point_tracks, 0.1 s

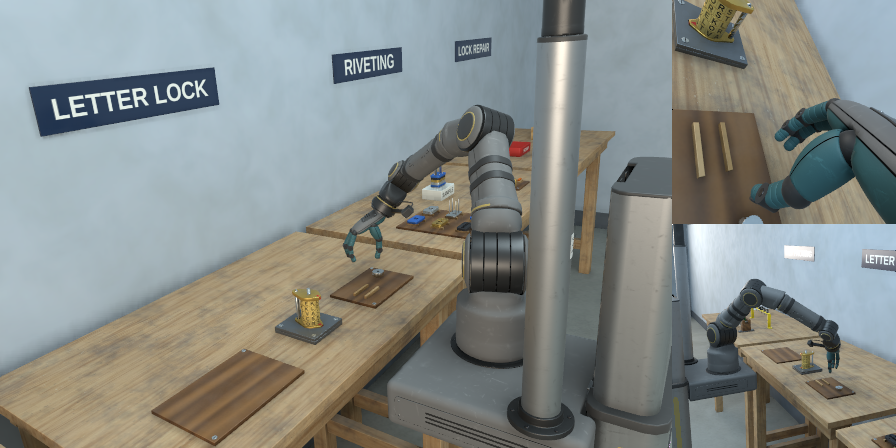R 72 78 1353, 6 95 31, -99 9 -7, 47, tips 13 9 104, 20 69 105, 5 69 105. Base. Camera 595, -7 -95 -32
0: (361.8, 208.2, 1.316)
1: (377.5, 253.4, 1.356)
2: (350.7, 255.9, 1.351)
3: (0.013, 0.009, 0.104)
4: (0.020, 0.069, 0.105)
5: (0.005, 0.069, 0.105)
base: (0.000, 0.000, 0.000)

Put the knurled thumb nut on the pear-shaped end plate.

0: (373.3, 214.1, 1.360)
1: (387.6, 256.7, 1.405)
2: (363.6, 260.7, 1.392)
3: (0.013, 0.012, 0.104)
4: (0.020, 0.067, 0.105)
5: (0.005, 0.067, 0.105)
